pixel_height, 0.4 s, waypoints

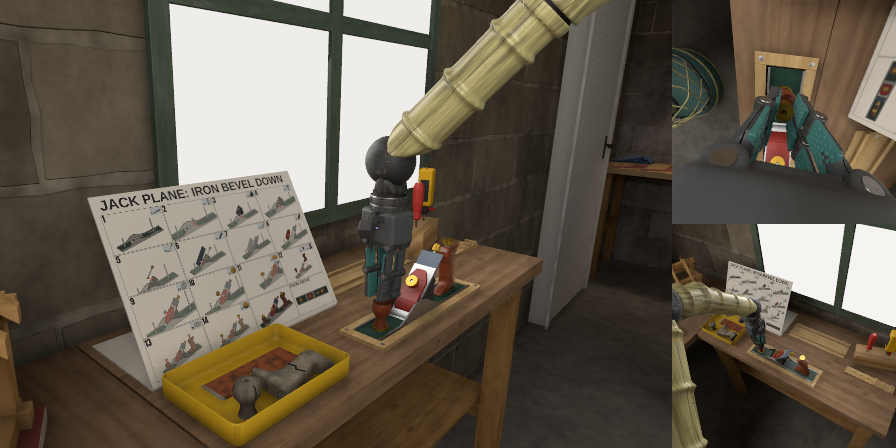R 96 339 837, -1 100 -1, -63 0 77, 19. Base. Camera 426, 1 26 97, 100 -3 0

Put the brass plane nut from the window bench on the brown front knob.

R382286088500500500510 B500500500
